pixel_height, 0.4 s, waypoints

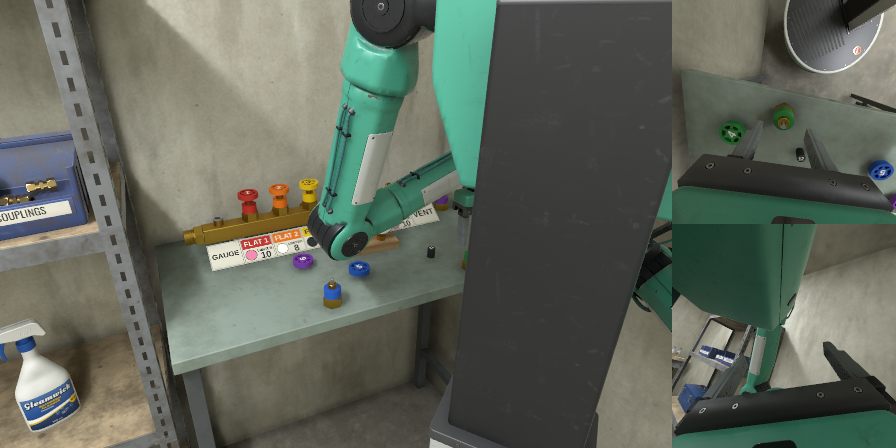R 326 277 664, -75 -60 28, 58 -41 70, 110. L 311 521 960, 0 100 0, -91 0 -41, 60. Base. Camera 609, -1 45 89, 100 2 0

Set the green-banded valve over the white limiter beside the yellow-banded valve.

R552186331 L471260019500500500500 B500500500
